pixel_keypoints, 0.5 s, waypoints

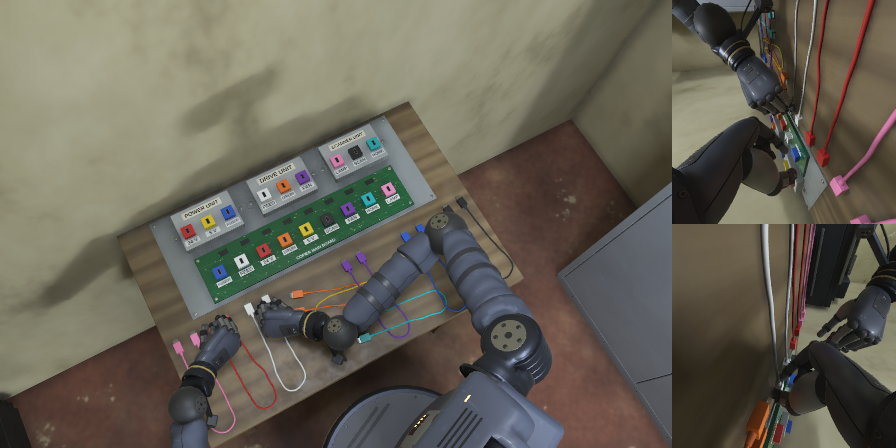R -157 188 1504, -39 -49 78, -89 42 -18, 4, tips 15 33 124, 16 59 125, 6 44 70, -10 40 62, -21 40 56. L -268 222 1431, -40 -49 77, -89 42 -19, 13, tips 15 -27 124, 15 -66 126, 6 -43 74, -10 -40 66, -22 -39 60. Base. Camera 1489, 3 -35 -94

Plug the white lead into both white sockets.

R450665494436614494429619495t502517494i503483494m500500494r500500496l500501496 L395699502372654501388641502t500500500i499500500m500500499r500500499l501500499 B500500500
